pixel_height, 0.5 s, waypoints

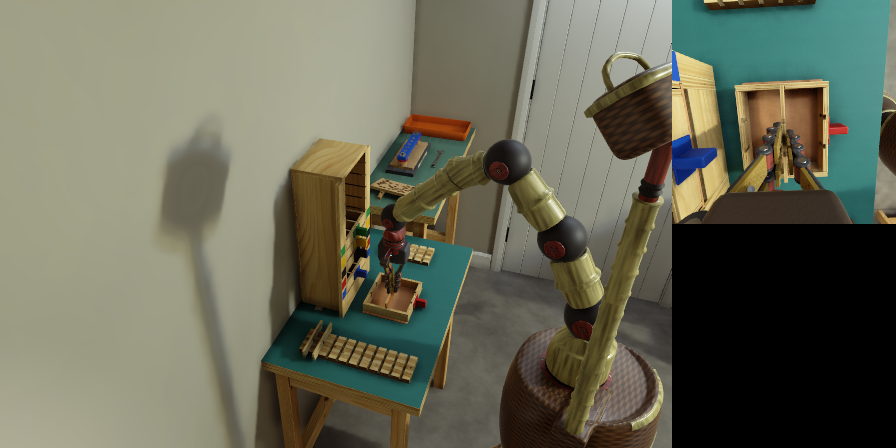R 152 1207 1397, 2 100 4, 92 -1 -38, 5. Base. Camera 1268, -2 56 82, 100 3 0

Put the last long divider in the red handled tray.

R392288050500500500495 B500500500
